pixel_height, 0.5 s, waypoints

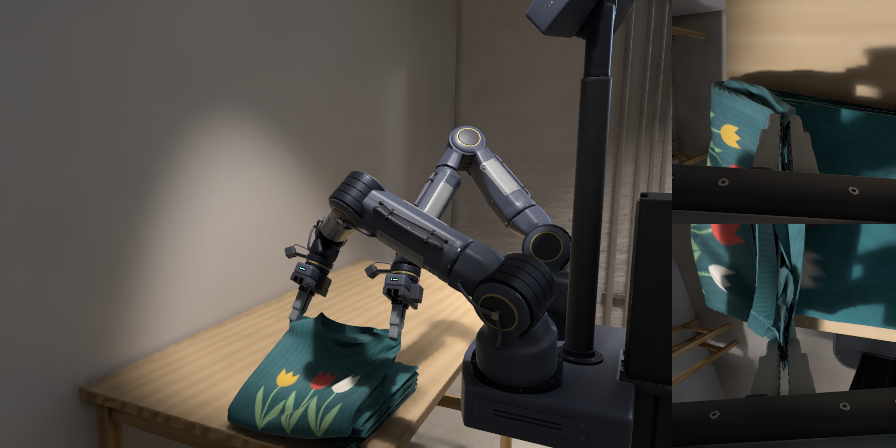R 128 432 1189, -20 84 -50, 41 53 74, 7. L -97 431 1308, -39 85 -35, 42 50 76, 7. Base. Camera 604, 0 16 99, 100 0 0

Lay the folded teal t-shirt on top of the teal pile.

R404349114497500501497 L308331115498501501499 B500500500
